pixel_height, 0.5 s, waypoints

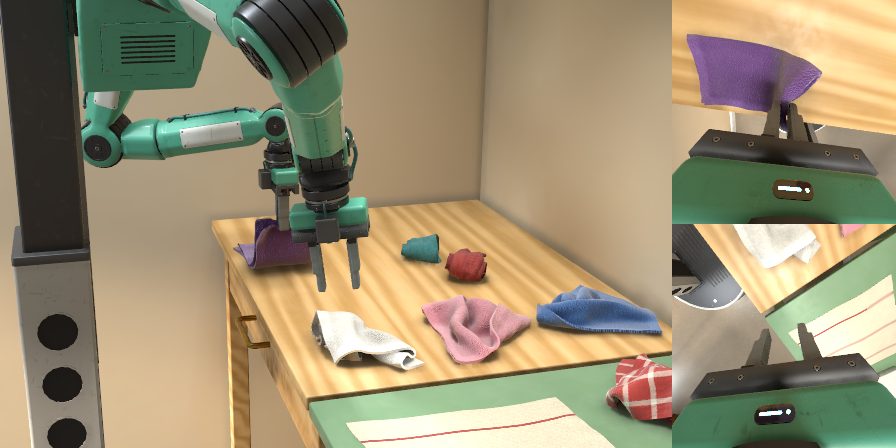R 4 519 1378, 13 99 3, 99 -13 -10, 40. L -109 597 1921, 1 100 -1, 27 -1 -96, 11. Base. Camera 846, 0 30 95, 100 0 0

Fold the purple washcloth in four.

R337279328500499499500 L278215254480500494497 B500500500
